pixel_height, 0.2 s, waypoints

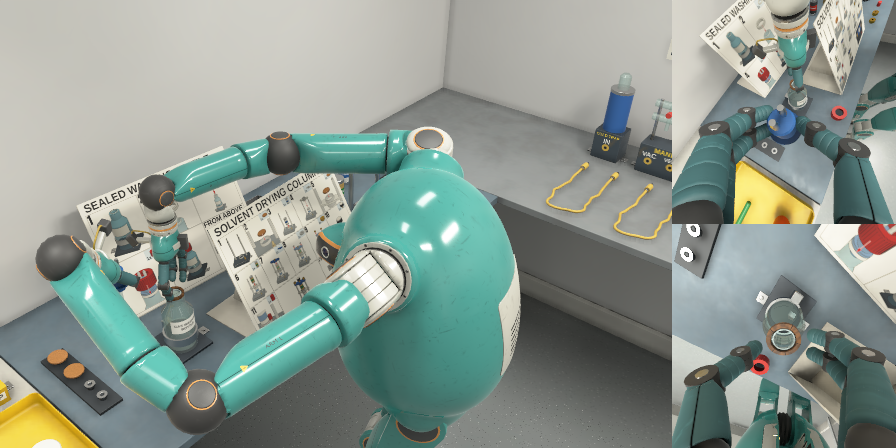R -351 969 1210, 1 100 0, 7 0 100, 49, tips 0 -33 145, 12 33 146, -12 33 146. L -402 805 1035, 5 69 72, 95 19 -25, 22, tips 0 20 145, 12 -19 146, -12 -19 146. Base. Camera 1145, 0 56 83, 100 0 0

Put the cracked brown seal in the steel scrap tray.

R173290161500500500487t500509500i500491500m500491500 L115274340500500500485t500490497i500507498m500508498 B500500500
